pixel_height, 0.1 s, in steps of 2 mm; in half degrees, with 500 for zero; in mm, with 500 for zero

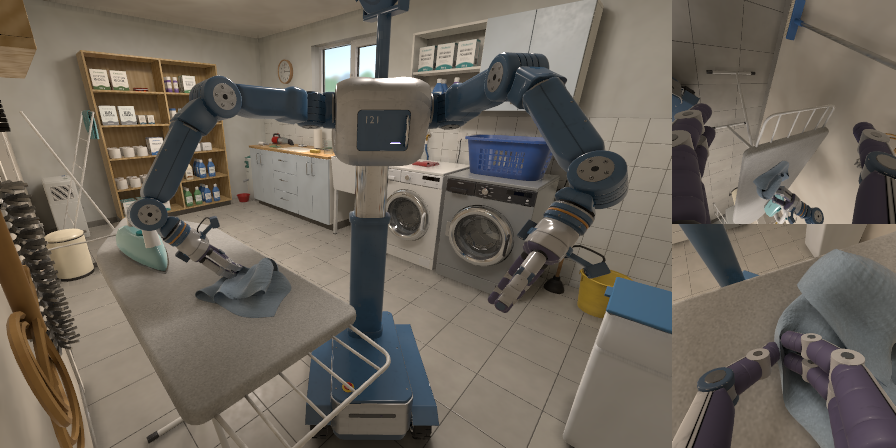R -263 380 705, 62 72 30, 43 1 -90, 0, tips 0 -10 146, 12 6 147, -12 7 147. L 267 285 421, -58 79 -20, -44 -50 -75, 126, tips 0 75 145, 12 -74 147, -12 -74 147. Camera 1296, 0 34 94, 100 0 0

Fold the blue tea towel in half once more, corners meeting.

R231266459499514505500t500527484i500482491m500480490 L502300506500500500500
